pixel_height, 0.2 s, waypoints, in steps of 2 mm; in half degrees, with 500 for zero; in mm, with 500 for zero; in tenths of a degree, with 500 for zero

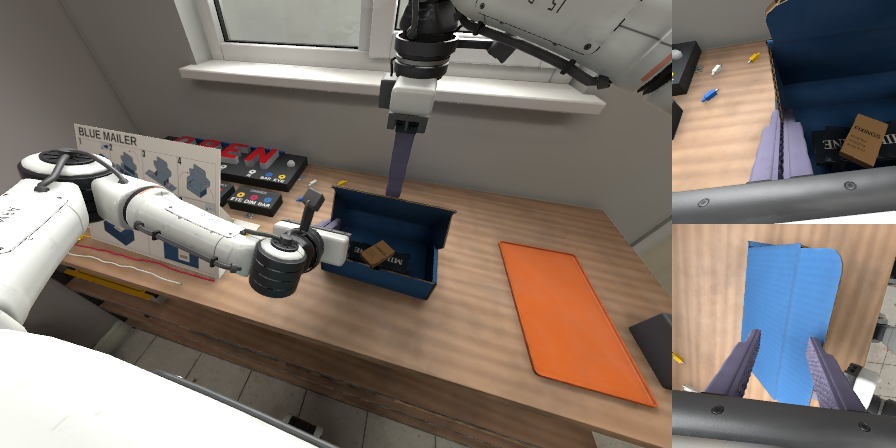R 109 239 350, 2 100 5, -32 6 -95, 55. L -5 383 378, 27 52 81, 95 -1 -31, 2. Base. Camera 1276, 0 71 70, 100 0 0

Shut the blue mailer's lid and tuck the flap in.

R390196502505500499487 L333223446499500501501 B500500500
